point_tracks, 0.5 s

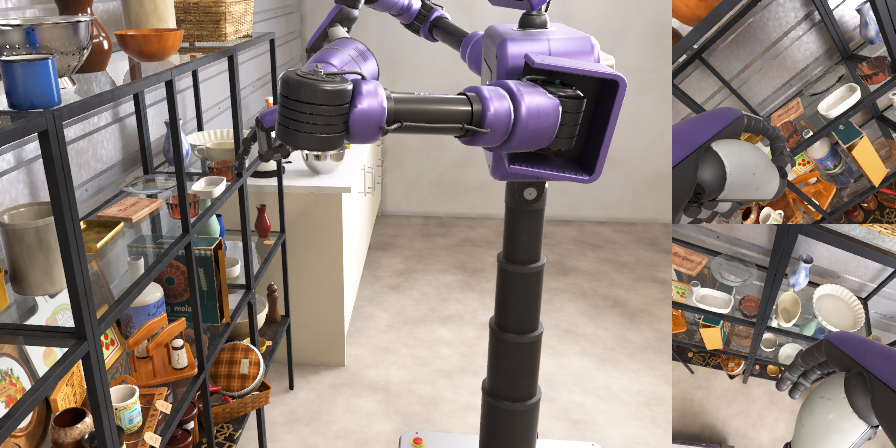R 11 -417 1949, 29 96 3, -81 23 53, 110, tips 26 8 218, 41 143 220, 11 146 219, -17 70 116, -37 69 105. L -141 -122 1612, -14 92 36, 98 17 -6, 0, tips 57 -136 165, 50 -192 212, 9 -70 112, -17 -66 103, -39 -66 96. Camera 983, -2 -93 -36
0: (327.0, 47.9, 1.945)
1: (356.5, 78.4, 1.915)
2: (321.5, 93.2, 1.984)
3: (0.026, 0.008, 0.218)
4: (0.041, 0.143, 0.220)
5: (0.011, 0.146, 0.219)
6: (-0.017, 0.070, 0.116)
7: (-0.037, 0.069, 0.105)
10: (284.1, 127.9, 1.569)
11: (282.8, 175.1, 1.612)
12: (275.0, 173.8, 1.613)
13: (0.057, -0.136, 0.165)
14: (0.050, -0.192, 0.212)
15: (0.009, -0.070, 0.112)
16: (-0.017, -0.066, 0.103)
17: (-0.039, -0.066, 0.096)

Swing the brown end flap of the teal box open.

0: (329.3, 66.5, 1.966)
1: (353.5, 92.4, 1.912)
2: (336.7, 107.9, 1.976)
3: (0.026, 0.030, 0.218)
4: (0.041, 0.120, 0.220)
5: (0.011, 0.122, 0.219)
10: (281.9, 166.9, 1.661)
11: (276.1, 209.7, 1.706)
12: (268.9, 207.8, 1.706)
14: (0.050, -0.193, 0.212)
15: (0.009, -0.070, 0.113)
17: (-0.038, -0.065, 0.096)
